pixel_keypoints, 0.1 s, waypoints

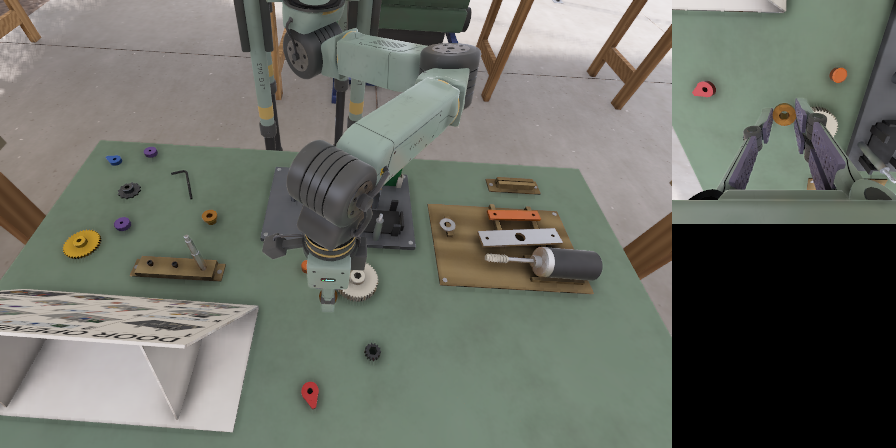R -12 108 536, -3 61 79, 4 -79 61, 28. Base. Camera 1411, 4 -60 -80

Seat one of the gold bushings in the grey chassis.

R488474529487559532488529519 B500500500
